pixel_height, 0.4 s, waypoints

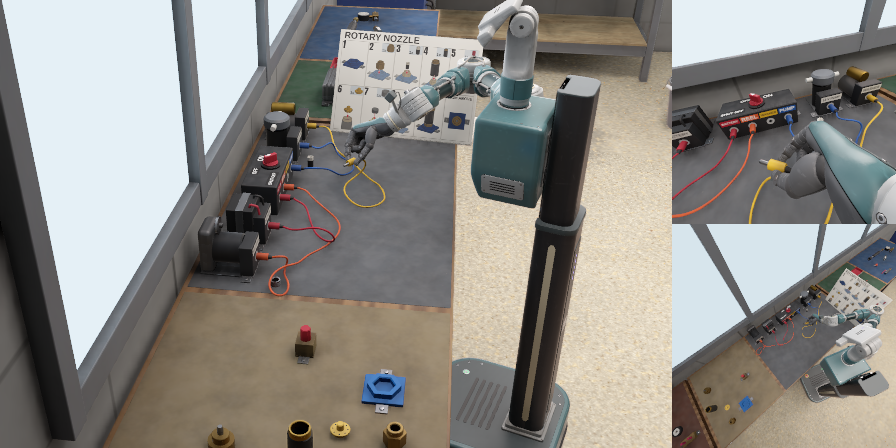R 49 1027 2036, -39 73 -56, -79 3 61, 4, tips 17 32 125, 16 58 125, 6 45 63, -10 43 56, -22 42 51. Base. Camera 1128, 0 52 86, 100 0 0

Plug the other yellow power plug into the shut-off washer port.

R352159101500499500496t501513496i502488496m500500500r500500500l501499501 B510500471
